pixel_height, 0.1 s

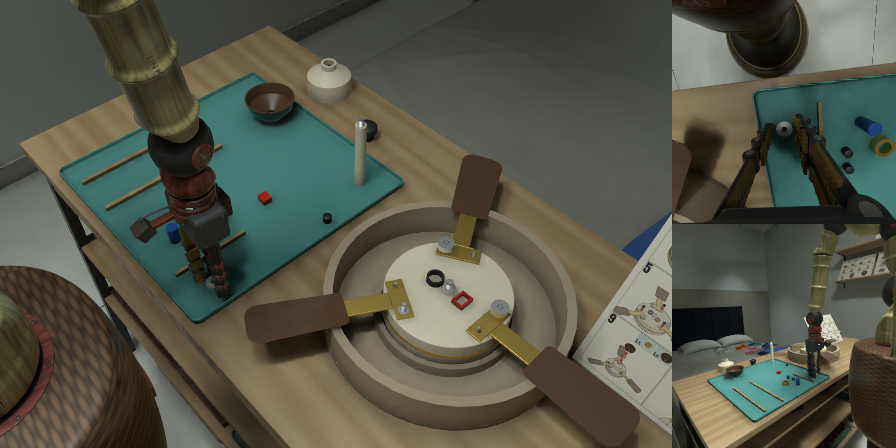R -202 840 647, 0 100 0, -61 0 79, 35. Base. Camera 868, -1 74 67, 100 1 0

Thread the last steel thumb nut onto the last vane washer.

R212277028500500500465 B500500500
